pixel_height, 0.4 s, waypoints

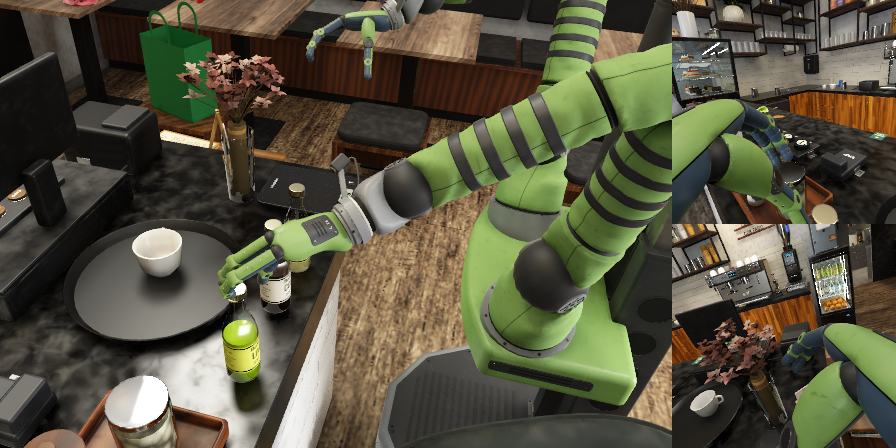R 28 471 1174, -40 64 -66, -90 -13 42, 118, tips 15 -28 141, 23 110 144, 6 110 144. L -97 537 559, -63 77 3, 56 43 71, 58, tips 15 -4 146, 23 -77 144, 6 -77 144. Camera 772, 3 61 79, 100 -4 0

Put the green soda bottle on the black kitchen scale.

R338063301 L239298162500500500501t500500500i500500500m500500500
